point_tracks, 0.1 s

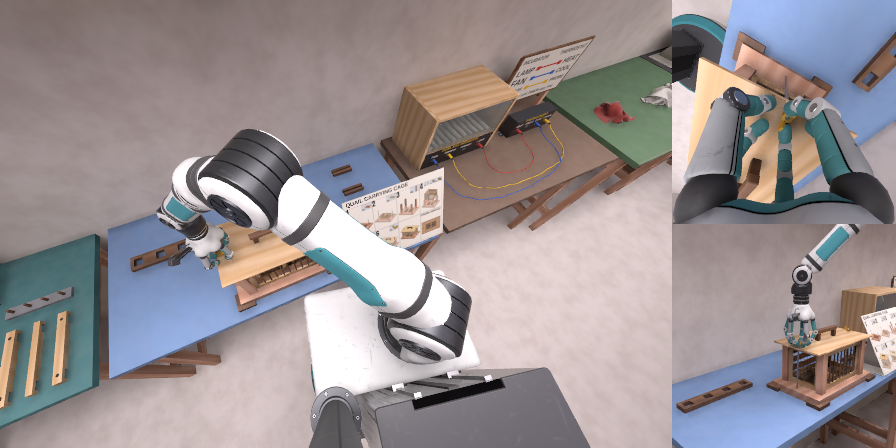R -379 96 841, 0 50 87, 2 -87 50, 39, tips 0 -28 146, 15 -8 147, 22 30 146, -9 14 147, -27 -9 146. Base. Camera 1004, 0 -50 -87
0: (201.7, 235.5, 0.737)
1: (215.7, 261.0, 0.827)
2: (220.2, 244.3, 0.856)
3: (0.000, -0.028, 0.146)
4: (0.015, -0.008, 0.147)
5: (0.022, 0.030, 0.146)
6: (-0.009, 0.014, 0.147)
7: (-0.027, -0.009, 0.146)
base: (0.000, 0.000, 0.000)

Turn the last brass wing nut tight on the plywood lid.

0: (200.8, 235.7, 0.737)
1: (212.8, 258.2, 0.831)
2: (221.6, 247.1, 0.850)
3: (0.000, -0.028, 0.147)
4: (0.019, -0.001, 0.147)
6: (-0.009, 0.002, 0.142)
7: (-0.026, -0.009, 0.147)
